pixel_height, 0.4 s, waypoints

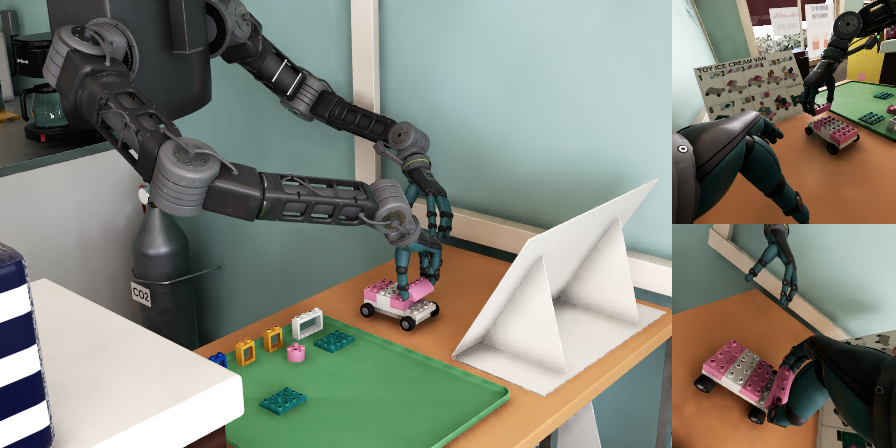R 129 695 1547, 0 100 0, 65 0 76, 57, tips 15 11 124, 24 83 125, 7 84 125, -10 42 56. L 151 668 1787, -24 90 -37, -60 16 78, 96, tips 15 12 123, 21 -106 124, 4 -106 125, -13 -107 122. Base. Camera 776, -1 34 94, 100 3 0

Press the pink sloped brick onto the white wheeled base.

R419295058500500500485t503540489i498477497m499479495r500500501 L416228107500500500500 B500500500
